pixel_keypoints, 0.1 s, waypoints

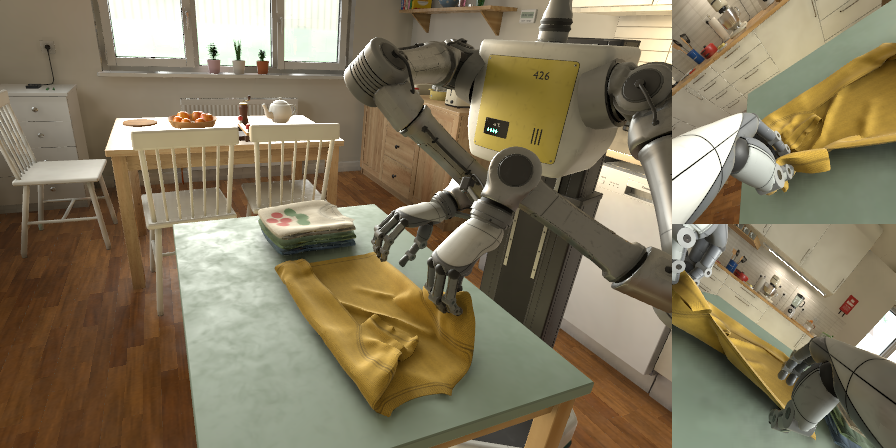R 128 74 950, -45 87 22, -82 -30 -49, 44, tips 14 20 134, 24 81 135, 6 81 135, -11 81 132. L 193 129 737, 7 88 47, 84 -31 46, 0, tips 18 -48 132, 25 -63 135, 6 -61 134, -11 -58 131. Camera 489, 5 -91 -41

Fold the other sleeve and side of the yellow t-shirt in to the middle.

R582482498565558496545547499t500500500i500500500m500500500r500501500 L615521500t501484492i498513495m500505498r500499500
